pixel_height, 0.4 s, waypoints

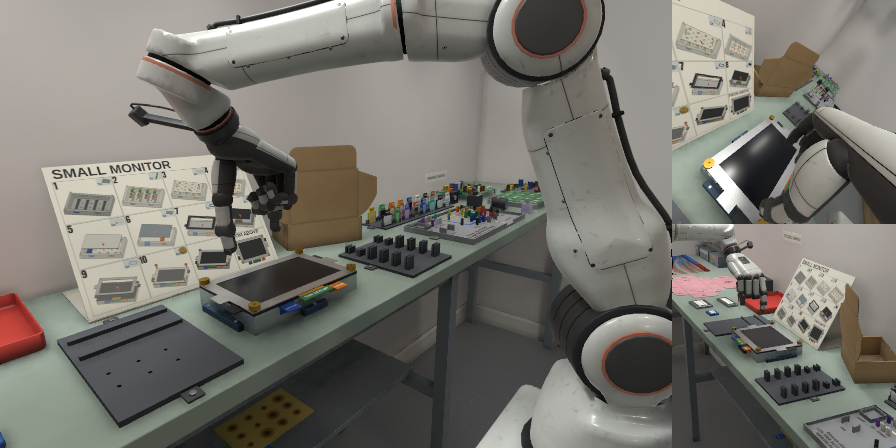R -146 184 673, 2 100 4, 47 -5 88, 68, tips 22 5 176, 21 127 178, 9 62 105, -14 57 93, -30 56 84. Base. Camera 339, 0 25 97, 100 2 0

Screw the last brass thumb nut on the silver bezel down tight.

done
